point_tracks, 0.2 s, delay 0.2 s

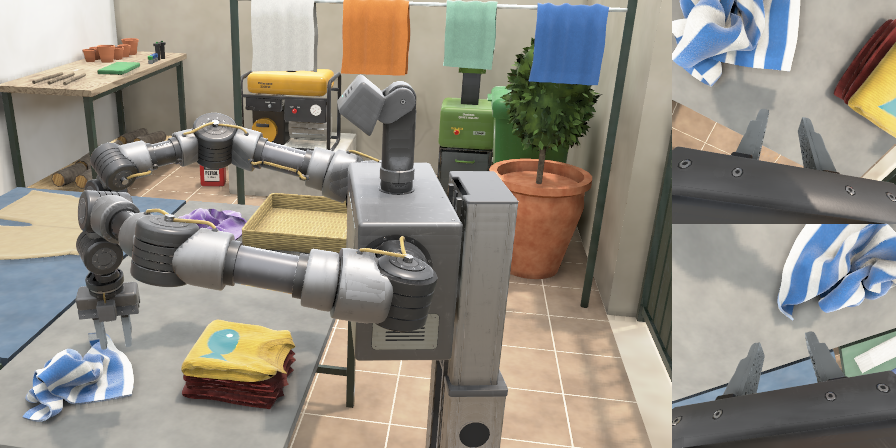R -544 125 1670, -16 92 36, -30 30 -91, 50. L -439 233 1433, 0 88 47, 98 -8 15, 36. Base. Camera 923, 1 -93 -37
0: (103.4, 229.5, 1.627)
1: (109.9, 271.4, 1.702)
2: (91.9, 282.4, 1.638)
10: (105.8, 289.0, 1.377)
11: (129.5, 338.1, 1.437)
12: (100.4, 341.2, 1.429)
base: (0.000, 0.000, 0.000)

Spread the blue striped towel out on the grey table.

0: (104.3, 236.9, 1.634)
1: (110.7, 278.3, 1.708)
2: (92.9, 289.5, 1.645)
10: (106.9, 297.4, 1.384)
11: (130.5, 345.9, 1.444)
12: (101.5, 349.1, 1.435)
